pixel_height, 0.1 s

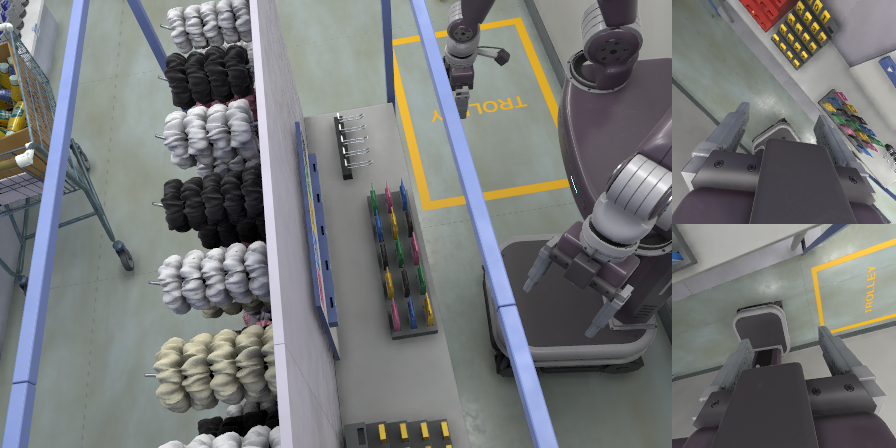R 160 1086 968, 0 100 0, 0 0 100, 94. L 235 846 343, -28 92 -27, -71 0 70, 94. Base. Camera 1246, -10 86 51, 99 12 0

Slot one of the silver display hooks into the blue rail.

R457099151 L561305392
